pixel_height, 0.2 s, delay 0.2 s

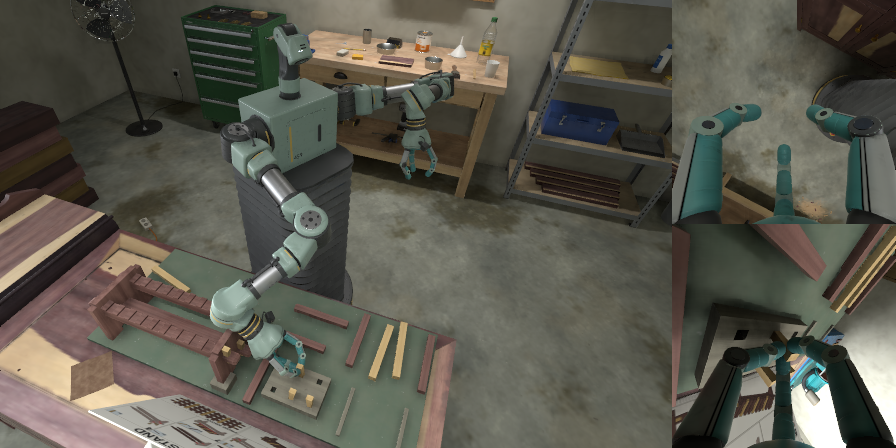R -77 899 454, 65 72 -24, 67 -69 -27, 5, tips 0 -7 145, 12 6 146, -11 5 146. L 291 696 1046, 14 97 -22, -81 -2 -59, 59, tips 0 37 146, 33 -19 147, -33 -19 147. Base. Camera 969, 2 67 74, 100 -3 0

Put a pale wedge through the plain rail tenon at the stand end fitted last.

R290355119500500500495t500503499i488497494m513497494 L416171273500500500501t500500500i500500500m500500500 B500500500
